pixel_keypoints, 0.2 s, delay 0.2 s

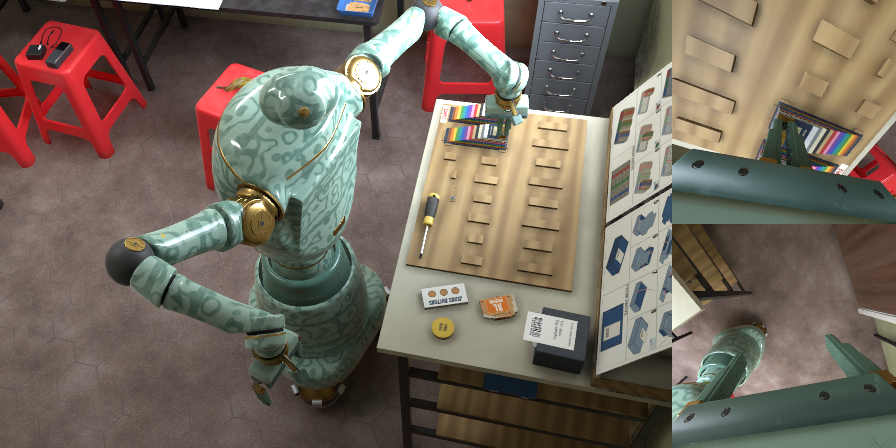R -114 320 1595, 9 57 82, -51 73 -45, 110. L 467 -260 2118, 9 57 82, -99 -1 12, 8. Base. Camera 1701, -9 -57 -82

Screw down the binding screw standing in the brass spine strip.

R436689500 L669315500662359501668361500 B500500500
